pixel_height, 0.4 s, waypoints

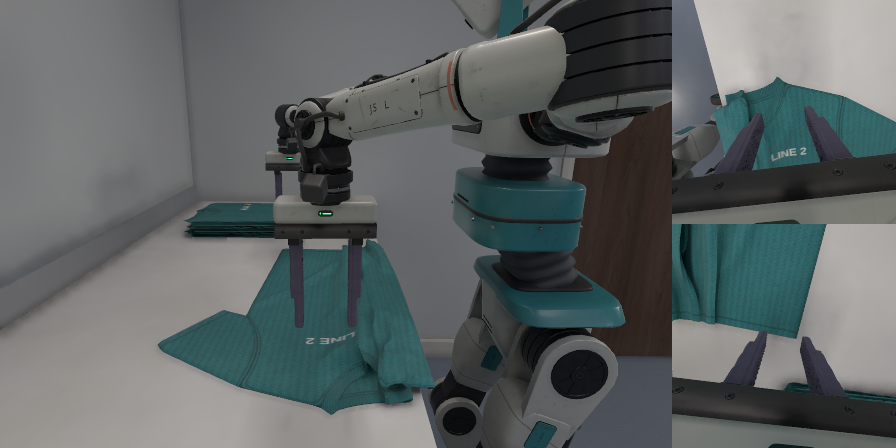R -122 276 1157, 0 100 0, -100 0 -1, 50. L -13 276 539, 0 100 0, -100 0 -2, 60. Base. Camera 399, 0 26 97, 100 -1 0

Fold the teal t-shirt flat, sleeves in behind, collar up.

R291211123500500500500 L326315123500500500500 B521500505
